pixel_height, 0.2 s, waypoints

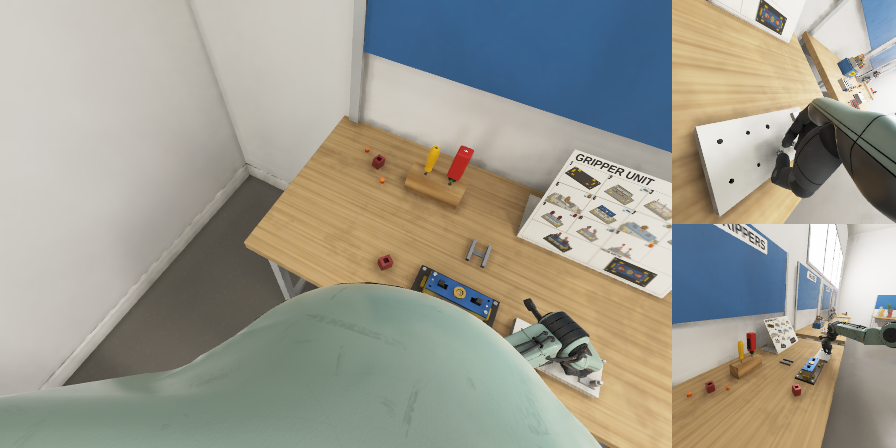R 557 911 123, -5 98 -21, 99 7 7, 4, tips 22 38 129, 24 70 131, 8 53 90, -13 48 79. Base. Camera 942, 0 86 51, 100 0 0

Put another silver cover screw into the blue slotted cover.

R551362029500501500496t500503500i501494500m500500499r500500499 B499500501
